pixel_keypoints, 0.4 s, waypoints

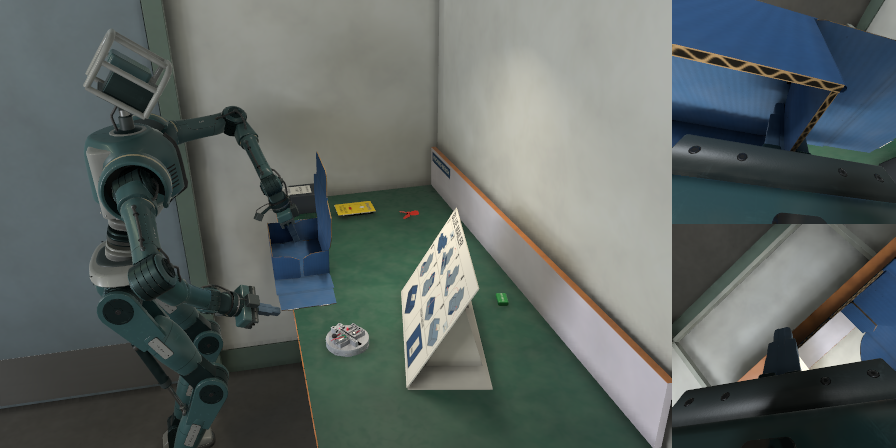R -173 249 1774, 79 22 57, -17 -82 55, 0. L -137 46 2127, 36 83 44, -15 -41 90, 2. Base. Camera 944, -6 -91 -42

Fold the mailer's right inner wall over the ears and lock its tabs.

R408605499444622500442609502 L445477501459520499460522503
